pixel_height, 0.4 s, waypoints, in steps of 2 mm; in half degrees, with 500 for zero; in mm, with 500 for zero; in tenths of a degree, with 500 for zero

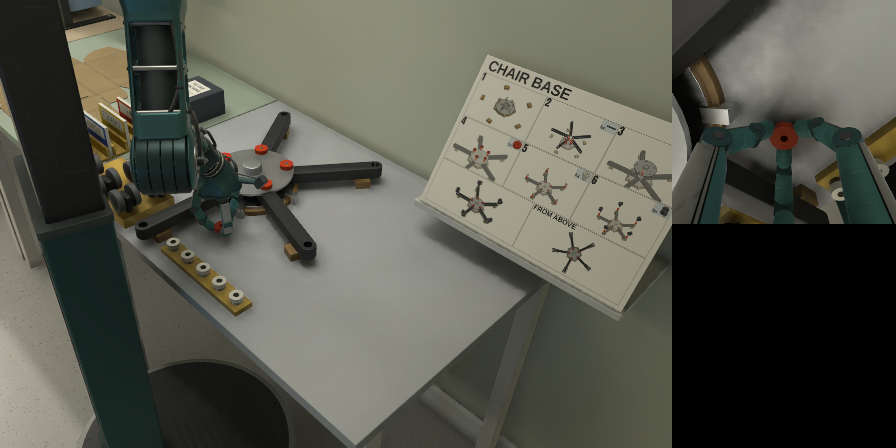R -214 838 1060, 0 100 0, -57 0 -82, 25, tips 0 -21 151, 18 10 152, -18 10 152. Base. Camera 1640, 2 61 79, 100 -4 0

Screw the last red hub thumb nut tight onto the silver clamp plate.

R218193438500496500485t500514493i482489489m518490490 B500500500
